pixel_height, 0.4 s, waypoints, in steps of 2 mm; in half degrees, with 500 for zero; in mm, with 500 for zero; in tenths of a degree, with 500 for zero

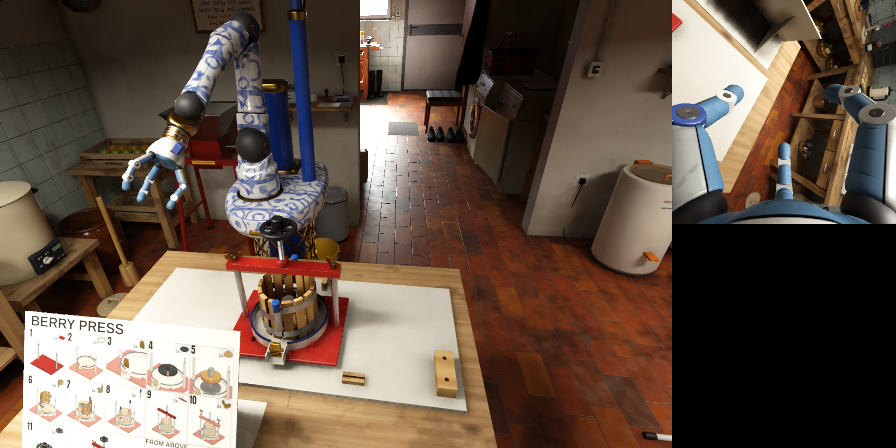R -466 391 802, -33 64 -69, -92 -38 8, 100, tips 0 -58 147, 50 29 146, -50 29 147. Base. Camera 1545, -2 52 86, 100 3 0

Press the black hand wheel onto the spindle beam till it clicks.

done
